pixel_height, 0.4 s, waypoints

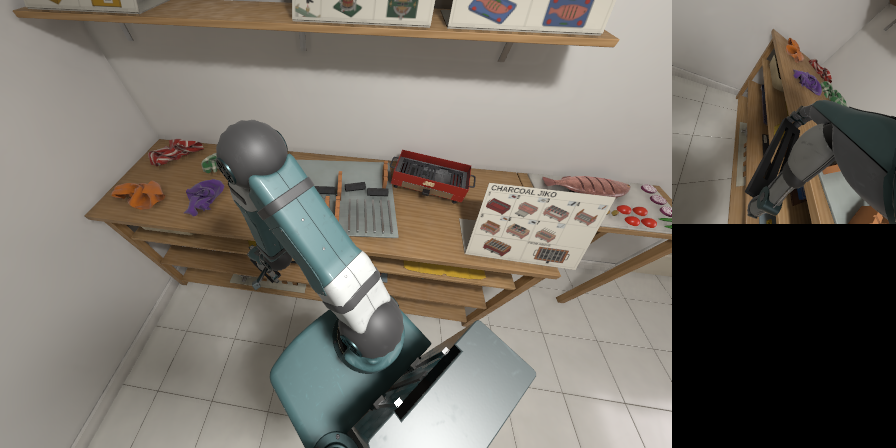R -253 787 401, -2 100 2, -73 -3 68, 96, tips 15 -23 117, 21 113 120, 4 114 121. Base. Head -38 53. Camera 896, 0 80 60, 100 0 0

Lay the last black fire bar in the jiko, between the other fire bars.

R263266111500500500500t500510504i500487504m500493502 B428507385
